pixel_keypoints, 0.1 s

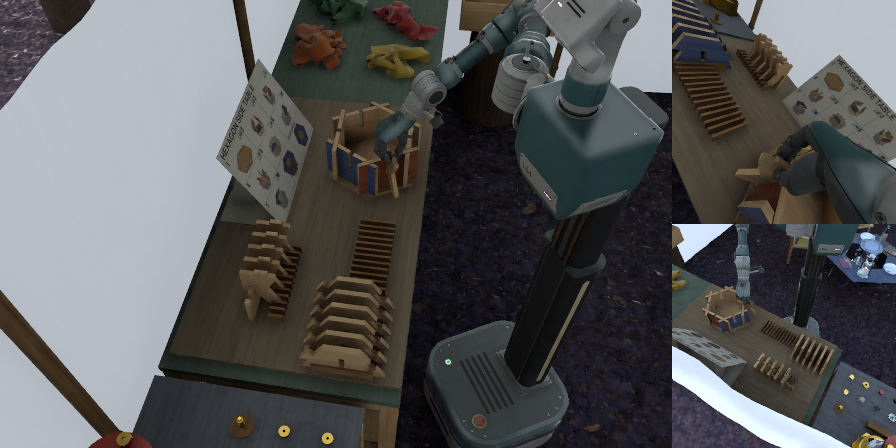R 154 -186 1713, 5 65 76, -96 25 -15, 7, tips 15 35 125, 24 56 126, 7 57 125, -10 43 56, -22 42 51. Base. Camera 2191, -4 -63 -78

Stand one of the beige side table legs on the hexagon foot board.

R555356507558403506551405507t503518494i498489496m499493496r500499500l501499501 B500500500
